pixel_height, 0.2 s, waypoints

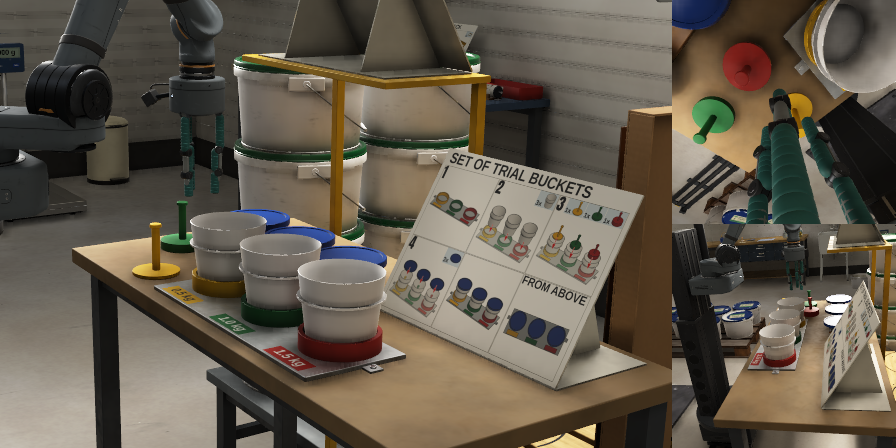R -244 443 2013, 0 100 0, 56 0 -83, 45. Base. Camera 606, 1 25 97, 100 -2 0

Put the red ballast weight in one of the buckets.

R211193140500500500500 B500500500
